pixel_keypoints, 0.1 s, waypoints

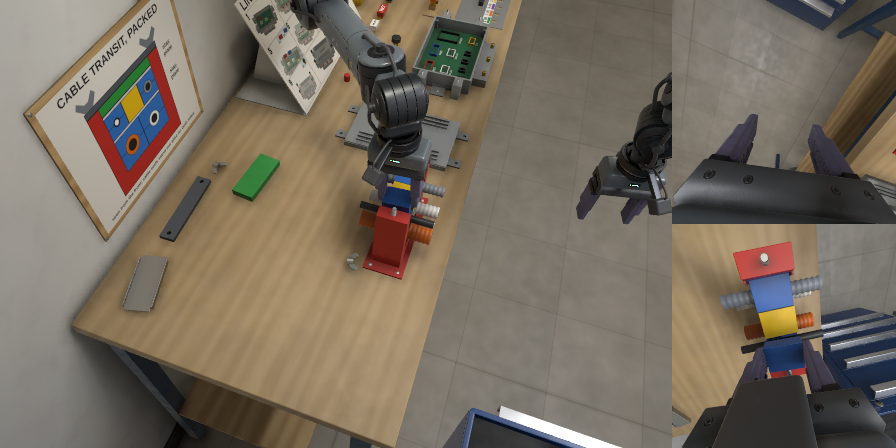R 112 -53 930, 9 61 79, 93 22 -28, 50. L 493 -22 966, 0 58 82, -99 -11 7, 70. Base. Camera 894, 0 -58 -81

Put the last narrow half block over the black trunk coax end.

R565386503545452501578464507 L796416499 B500500500
